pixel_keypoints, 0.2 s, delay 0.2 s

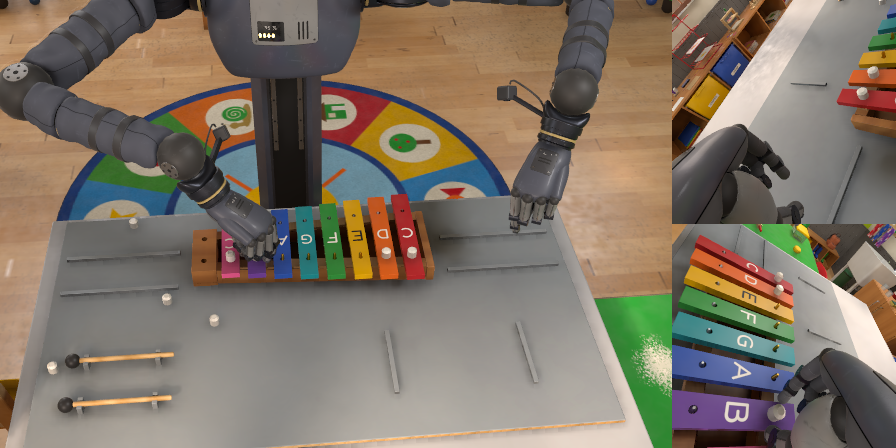R -136 48 1400, -1 70 71, 94 24 -23, 14, tips 15 27 124, 15 67 126, 7 43 71, -9 41 61, -21 38 56. L 307 -10 1376, -1 70 71, 49 -62 62, 14, tips 15 -27 124, 15 -68 126, 6 -43 74, -10 -40 66, -22 -39 59. Camera 1104, 1 -71 -71

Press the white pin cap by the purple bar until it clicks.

R417457492411529493431539492t500500500i499500500m499500503r499500503l500500502 L695408500t500500500i500500500m500500500r500500500l500500499
